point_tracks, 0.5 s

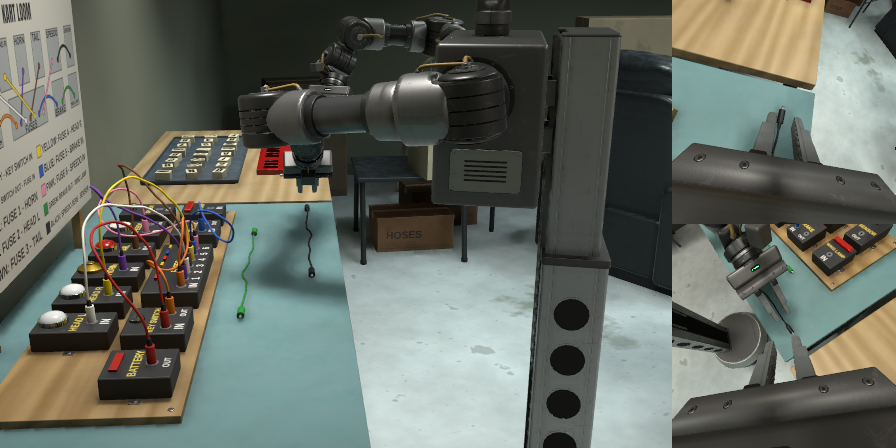R -37 -227 1919, -21 91 -35, -94 -9 33, 23. L -68 -88 1852, -4 49 87, 100 -3 6, 23. Base. Camera 536, -1 -95 -30
0: (330.6, 89.1, 1.960)
1: (328.2, 131.2, 1.912)
2: (312.0, 130.3, 1.926)
10: (306.7, 157.5, 1.747)
11: (315.3, 185.6, 1.853)
12: (297.4, 186.1, 1.851)
base: (0.000, 0.000, 0.000)

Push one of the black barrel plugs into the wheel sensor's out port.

0: (330.6, 89.0, 1.960)
1: (328.2, 131.1, 1.911)
2: (312.0, 130.2, 1.925)
10: (307.2, 161.9, 1.755)
11: (315.4, 189.6, 1.861)
12: (297.6, 190.0, 1.858)
